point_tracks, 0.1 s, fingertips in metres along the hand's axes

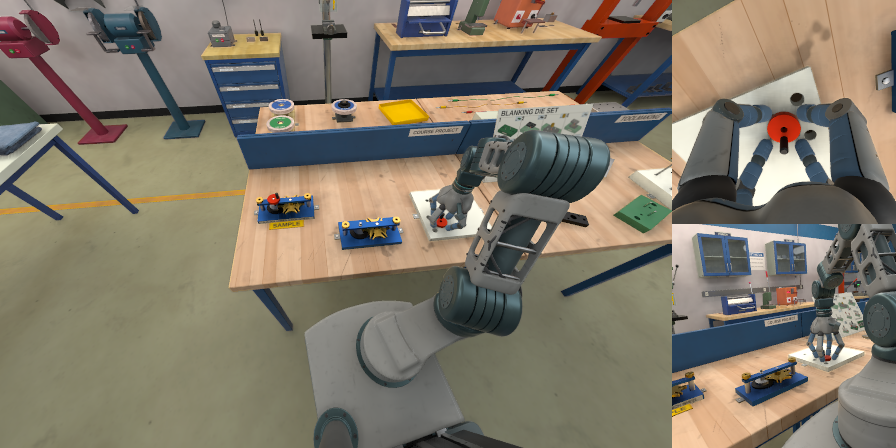R 386 -15 816, 0 60 80, -50 -70 52, 52, tips 0 -35 158, 36 0 157, 0 36 157, -37 0 158. Base. Camera 683, 0 -60 -80
0: (455.1, 195.9, 0.720)
1: (448.4, 225.8, 0.798)
2: (433.7, 212.2, 0.835)
3 thumb: (0.000, -0.035, 0.158)
4 index: (0.036, 0.000, 0.157)
5 middle: (0.000, 0.036, 0.157)
6 ring: (-0.037, 0.000, 0.158)
base: (0.000, 0.000, 0.000)

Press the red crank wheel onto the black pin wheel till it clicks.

0: (455.2, 195.9, 0.720)
1: (447.4, 224.9, 0.800)
2: (434.6, 213.0, 0.832)
3 thumb: (0.000, -0.029, 0.158)
4 index: (0.031, 0.000, 0.157)
5 middle: (0.000, 0.031, 0.157)
6 ring: (-0.032, 0.000, 0.158)
